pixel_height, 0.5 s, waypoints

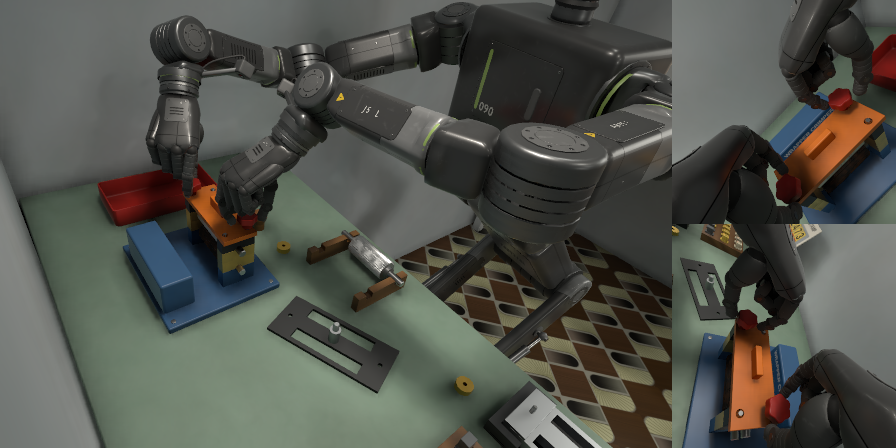R -192 401 609, 0 100 1, 14 1 -99, 19, tips 16 23 124, 15 71 126, 7 45 63, -10 41 56, -22 42 51. L -85 403 534, -1 100 -1, 90 1 45, 20, tips 13 -22 125, 15 -69 125, 7 -45 63, -10 -42 56, -22 -42 51. Base. Camera 544, 9 60 80, 99 -14 0

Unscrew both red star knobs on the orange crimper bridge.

R190181143499607500503t500498500i500502500m499499510r500499507l501498507 L245215141500608499503t501502499i500497500m500501511r500502506l501502507 B500500500
